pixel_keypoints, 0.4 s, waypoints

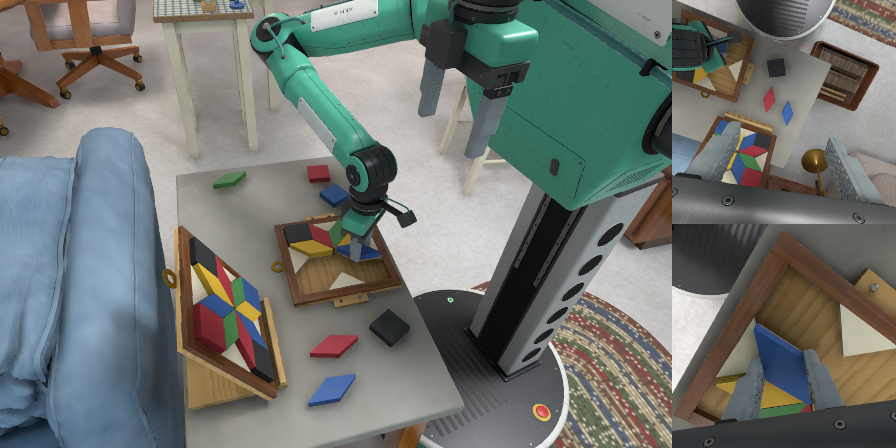R 51 51 940, -6 72 69, -49 58 -65, 37. L 129 -111 502, -5 72 70, 44 64 -63, 79. Camera 724, 5 -72 -69

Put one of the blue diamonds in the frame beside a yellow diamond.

R529476508528528505518551509 L643185500
